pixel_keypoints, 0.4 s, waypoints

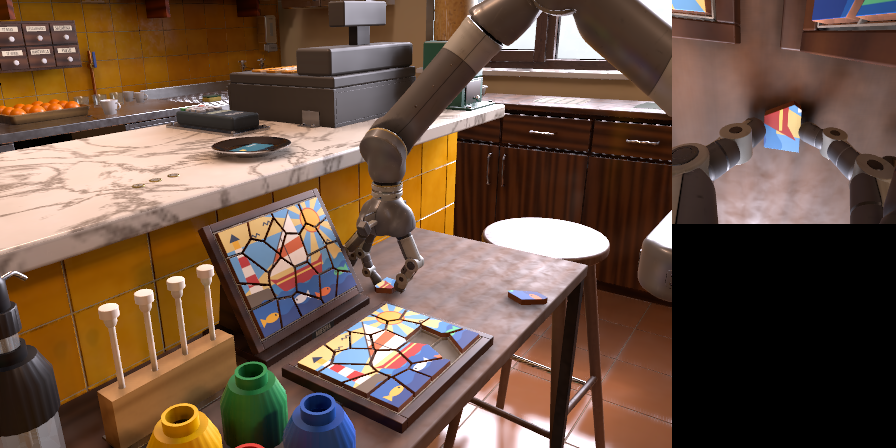R 105 112 1179, 3 95 32, -81 -17 57, 32, tips 0 -31 175, 30 111 167, 0 25 177, -30 112 167. Base. Camera 517, -3 -94 -33

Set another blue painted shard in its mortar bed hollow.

R550492499558578502542572495t500507499i500487508m500491498r500487508
